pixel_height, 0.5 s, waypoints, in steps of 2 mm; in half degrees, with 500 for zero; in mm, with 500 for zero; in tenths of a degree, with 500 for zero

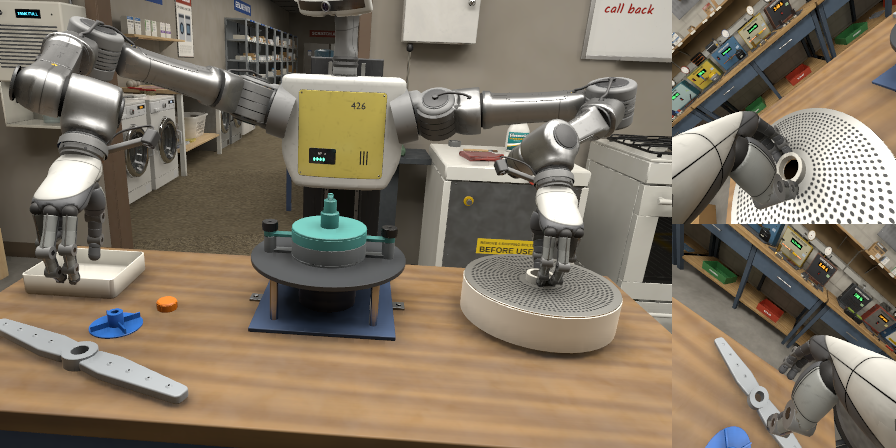R -347 282 654, 0 100 0, -6 0 -100, 61, tips 12 12 134, 26 90 136, 7 89 136, -11 43 71. L 372 335 799, 0 100 0, 6 0 100, 36, tips 14 -23 134, 26 -76 136, 6 -74 135, -11 -47 60. Base. Camera 1245, 1 31 95, 100 -4 0

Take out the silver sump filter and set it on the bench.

R081260482500500500501t500499500i500500500m500500500r500500499 L541277449500500500486t504458484i497524492m499520492r500501500 B501499500
